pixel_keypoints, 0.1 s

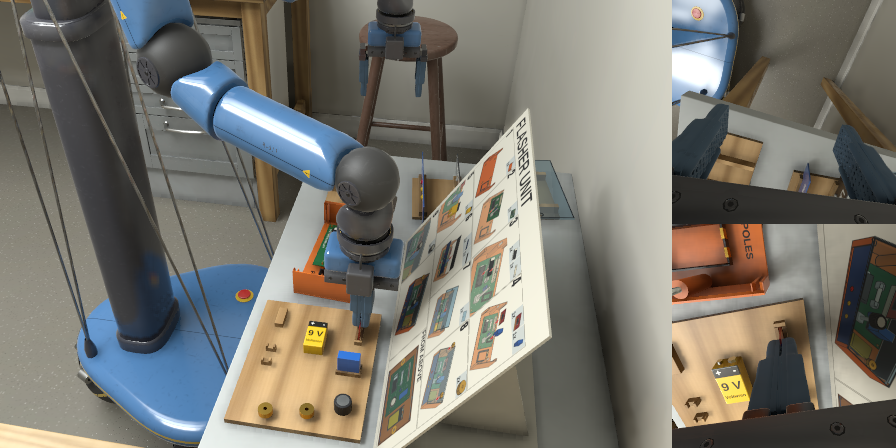R 35 123 898, 0 78 62, 98 11 -13, 0. L 106 -263 1263, 0 78 62, 100 3 -3, 94. Base. Camera 695, 0 -79 -62

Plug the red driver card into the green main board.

R527531498519629498531631499 L557206500 B500500500
